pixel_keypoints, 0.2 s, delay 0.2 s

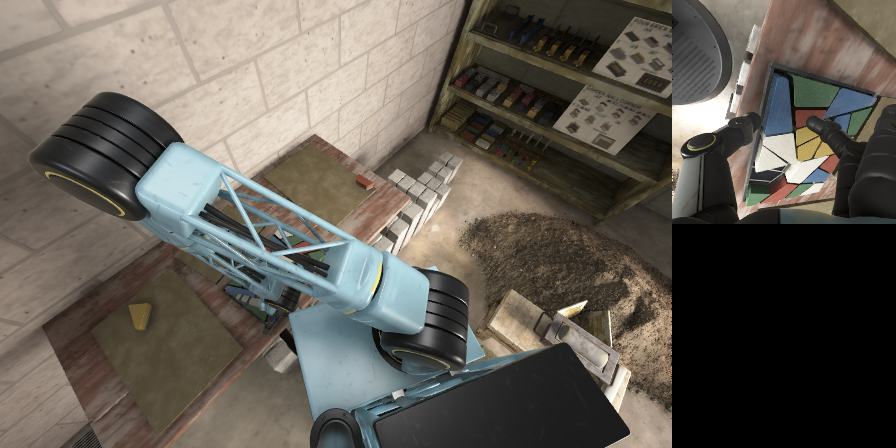R -203 276 946, -27 37 89, -89 -45 -8, 61, tips 0 -43 176, 30 124 158, 0 41 178, -30 117 164. Base. Camera 1024, 0 -52 -85

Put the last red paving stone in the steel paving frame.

R440607489452625488427608493t500500500i500501500m500500500r500504496 B500500500
